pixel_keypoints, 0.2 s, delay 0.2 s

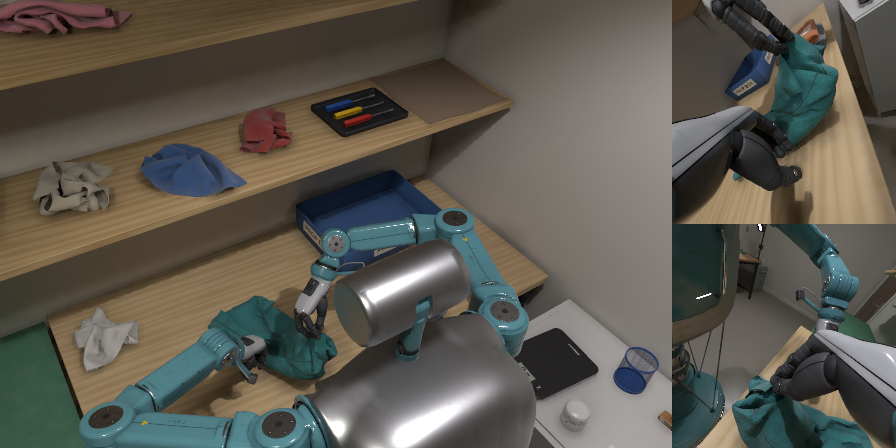R -47 260 1437, 13 89 43, -76 37 -53, 0, tips 12 42 124, 21 47 124, 3 50 126. L -197 351 1453, -3 76 65, -42 58 -70, 25, tips 15 -27 124, 21 -67 125, 4 -67 126. Base. Camera 1311, 4 -76 -65

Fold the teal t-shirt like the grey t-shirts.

R465579486478644480471650480t507535481i497479488m501487493 L415669500414725502421708498t500500499i500500500m500500500 B500500500
